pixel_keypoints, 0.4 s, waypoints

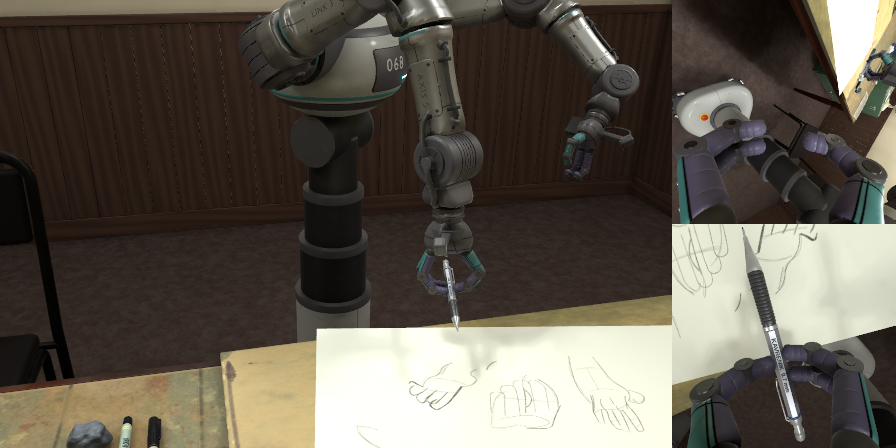R 141 88 784, 5 96 28, -97 -2 24, 6, tips 0 -11 84, 8 4 86, -8 7 83. L 382 -86 1033, -52 84 -15, -48 -43 -76, 24, tips 0 18 84, 8 -17 85, -8 -17 85. Camera 484, 0 -91 -41

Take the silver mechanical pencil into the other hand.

R632404618662512632648520625t500506496i500493496m500498499 L759327486722405484727428488t500500500i500500500m500500500
